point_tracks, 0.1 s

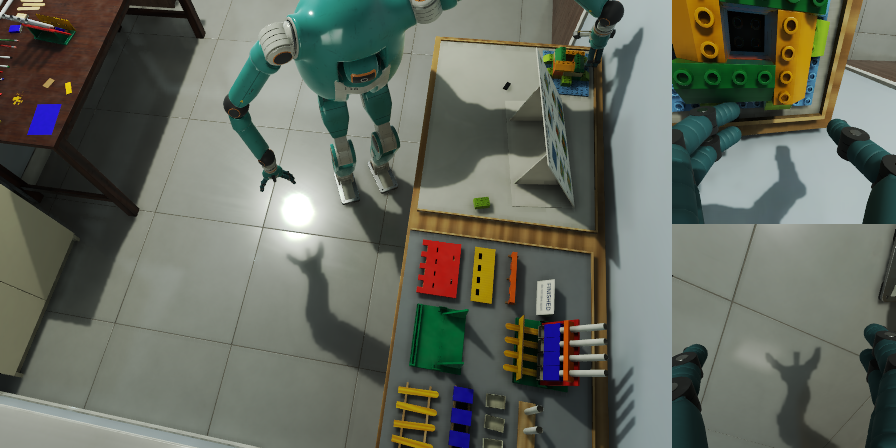R -264 -179 2270, 10 41 91, 96 -29 3, 126, tips 0 -75 146, 12 74 147, -12 74 147. L 894 -603 1754, 23 17 96, 14 -98 14, 73, tips 0 45 145, 12 -44 147, -12 -45 147. Base. Camera 2304, -10 -40 -91
0: (271.1, 170.3, 2.161)
1: (261.2, 188.2, 2.268)
2: (292.1, 178.9, 2.272)
3: (0.000, -0.075, 0.146)
4: (0.012, 0.074, 0.147)
5: (-0.012, 0.074, 0.147)
10: (599.6, 32.4, 1.639)
11: (591.1, 38.5, 1.760)
12: (589.5, 63.2, 1.747)
13: (0.000, 0.045, 0.145)
14: (0.012, -0.044, 0.147)
15: (-0.012, -0.045, 0.147)
base: (0.000, 0.000, 0.000)

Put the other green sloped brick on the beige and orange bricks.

0: (271.1, 170.2, 2.161)
1: (261.2, 188.2, 2.267)
2: (292.1, 178.8, 2.272)
10: (600.1, 31.7, 1.636)
11: (591.6, 37.2, 1.758)
12: (589.9, 63.6, 1.743)
13: (0.000, 0.049, 0.145)
14: (0.012, -0.049, 0.147)
15: (-0.012, -0.048, 0.147)
